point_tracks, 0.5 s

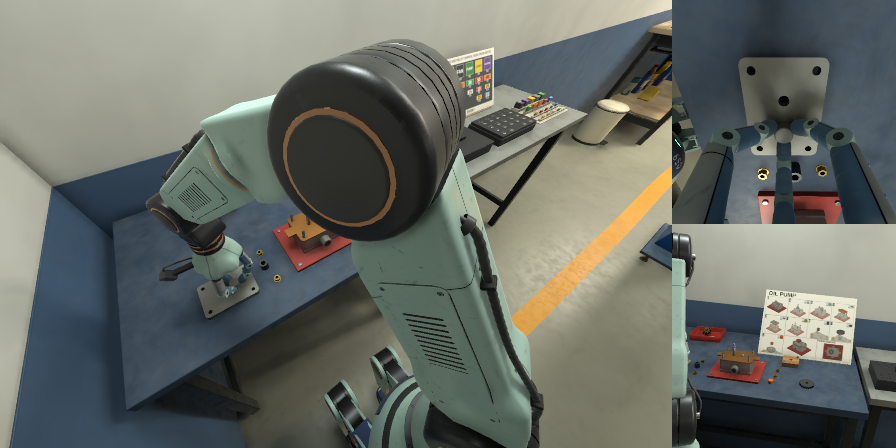R -241 136 577, 0 66 75, -6 -75 66, 18, tips 0 -18 147, 15 9 147, -14 8 147. Camera 554, 0 -65 -76
0: (214.2, 251.5, 0.487)
1: (231.1, 288.2, 0.565)
2: (234.6, 273.4, 0.590)
3: (0.000, -0.018, 0.147)
4: (0.015, 0.009, 0.147)
5: (-0.014, 0.008, 0.147)

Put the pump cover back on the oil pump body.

0: (212.2, 248.5, 0.479)
1: (230.5, 282.6, 0.563)
2: (232.4, 274.6, 0.576)
3: (0.000, 0.002, 0.137)
4: (-0.007, -0.004, 0.132)
5: (0.008, -0.005, 0.132)
